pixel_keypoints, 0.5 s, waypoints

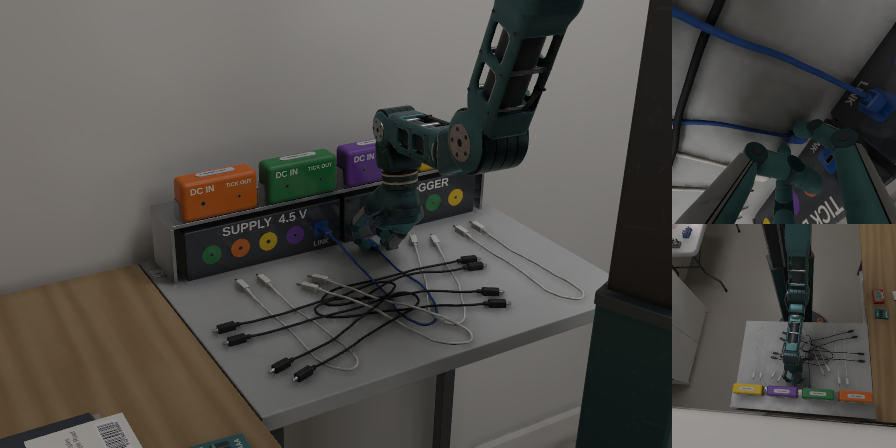R 76 40 1632, -21 62 76, -38 -77 52, 32, tips 0 29 106, 19 11 152, -19 11 153. Base. Camera 1563, 0 -90 -43

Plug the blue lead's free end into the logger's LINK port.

R559469500544542504538523497t500500500i484491495m517490495 B500500500
